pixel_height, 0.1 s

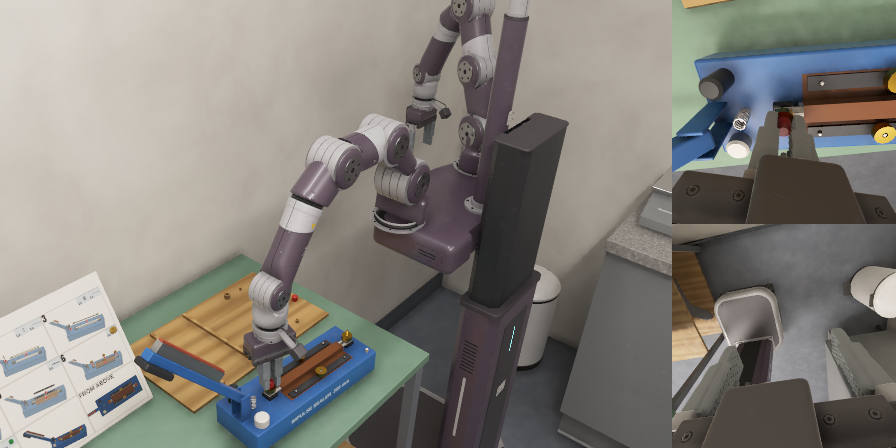R 289 875 1940, 0 100 0, 63 0 78, 94. L -87 1021 1074, 0 100 -1, 85 0 53, 15. Base. Camera 1127, 2 51 86, 100 -5 0

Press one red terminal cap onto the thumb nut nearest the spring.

R417144252500500500500 L270383091501500499485 B500500500
